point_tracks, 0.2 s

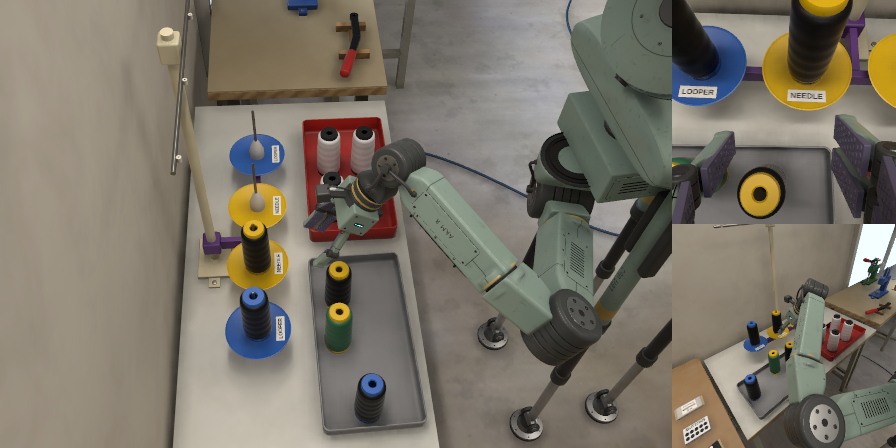R -31 33 1277, -54 54 65, -11 -81 58, 72. Camera 1249, 2 -58 -81
0: (354.6, 204.8, 1.199)
1: (320.7, 261.9, 1.250)
2: (316.0, 220.9, 1.304)

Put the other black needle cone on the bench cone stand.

0: (368.4, 217.4, 1.204)
1: (335.1, 274.2, 1.256)
2: (329.2, 232.7, 1.309)
